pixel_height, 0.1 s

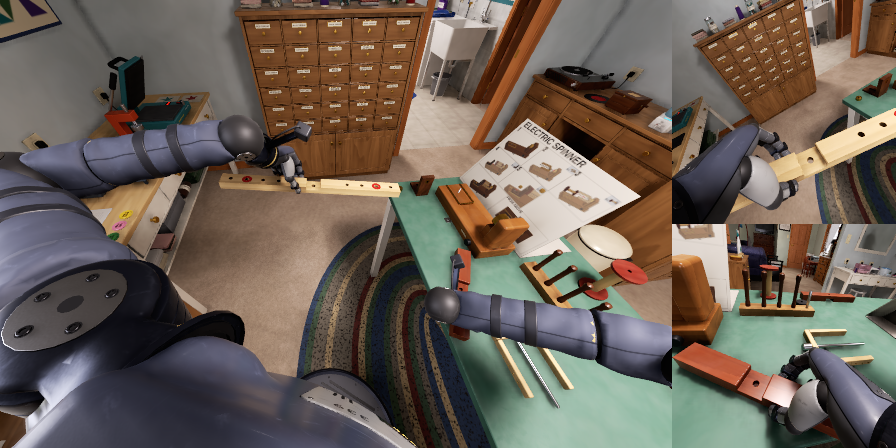R 357 633 233, 16 88 45, 94 0 -33, 33, tips 16 21 124, 23 70 125, 7 70 125, -10 43 56, -22 42 51. L -100 387 462, 26 97 0, 4 -1 -100, 29, tips 15 -24 124, 23 -68 125, 6 -68 125, -10 -43 56, -22 -42 51. Base. Head 28 50. Camera 653, 0 77 64, 100 0 0

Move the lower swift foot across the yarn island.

R461302018499499500485t504545480i498478493m499479491r500500500l500500500 L297182267500500500485t506456480i498525490m498521490r500500500l500500500
